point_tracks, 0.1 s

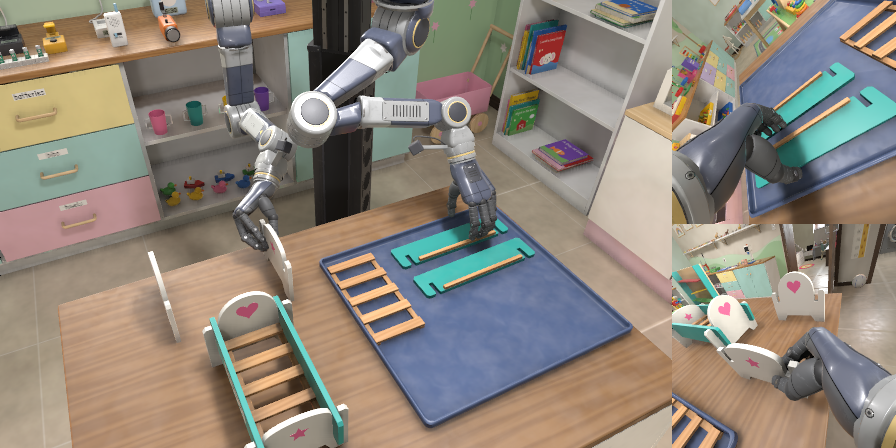R -149 43 1146, 36 93 -12, -87 29 -40, 4, tips 16 29 124, 21 48 125, 4 47 124, -12 47 122, -28 49 109. L 279 -3 1208, 1 77 64, -43 -58 69, 70, tips 15 -4 125, 21 -89 125, 4 -90 125, -13 -90 122, -27 -92 108. Base. Camera 1609, -1 -77 -64
0: (244.0, 190.7, 1.160)
1: (268.9, 241.8, 1.150)
2: (258.3, 245.2, 1.141)
3: (0.016, 0.029, 0.124)
4: (0.021, 0.048, 0.125)
5: (0.004, 0.047, 0.124)
6: (-0.012, 0.047, 0.122)
7: (-0.028, 0.049, 0.109)
10: (470.2, 176.9, 1.131)
11: (450.1, 210.1, 1.239)
12: (474.4, 233.7, 1.177)
13: (0.015, -0.004, 0.125)
14: (0.021, -0.089, 0.125)
15: (0.004, -0.090, 0.125)
16: (-0.013, -0.090, 0.122)
17: (-0.027, -0.092, 0.108)
base: (0.000, 0.000, 0.000)

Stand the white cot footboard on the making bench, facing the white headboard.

0: (244.0, 190.9, 1.160)
1: (268.0, 242.3, 1.150)
2: (259.2, 245.2, 1.142)
3: (0.017, 0.038, 0.122)
4: (0.020, 0.042, 0.123)
5: (0.004, 0.045, 0.123)
6: (-0.013, 0.047, 0.122)
10: (470.0, 177.7, 1.133)
11: (449.8, 211.1, 1.241)
12: (474.5, 234.5, 1.178)
15: (0.004, -0.089, 0.125)
